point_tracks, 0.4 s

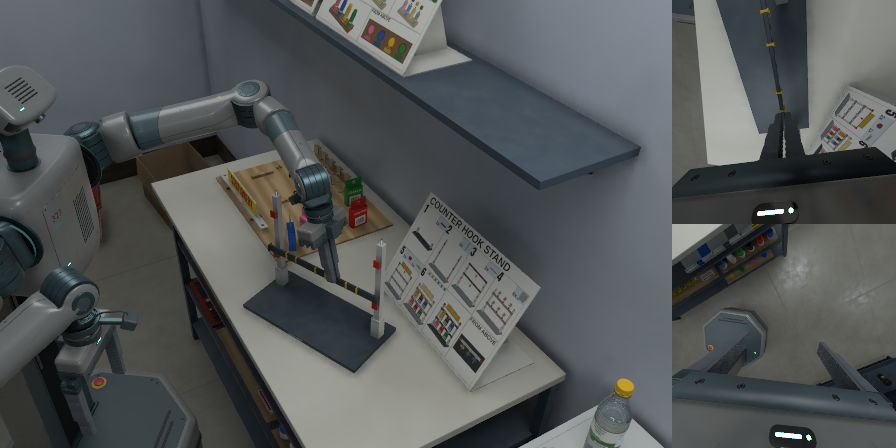R -428 318 1222, 0 80 60, -12 59 -79, 128. L -8 127 1630, 17 86 48, 61 -48 64, 5. Base. Camera 1999, 0 -80 -60
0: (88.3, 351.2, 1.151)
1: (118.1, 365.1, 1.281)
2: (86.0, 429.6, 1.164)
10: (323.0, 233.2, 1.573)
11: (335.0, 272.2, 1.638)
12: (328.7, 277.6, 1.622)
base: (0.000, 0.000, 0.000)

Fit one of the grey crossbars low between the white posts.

0: (88.2, 351.2, 1.151)
1: (118.1, 365.2, 1.281)
2: (85.9, 429.6, 1.163)
10: (325.8, 231.3, 1.579)
11: (337.0, 270.6, 1.644)
12: (332.2, 274.9, 1.631)
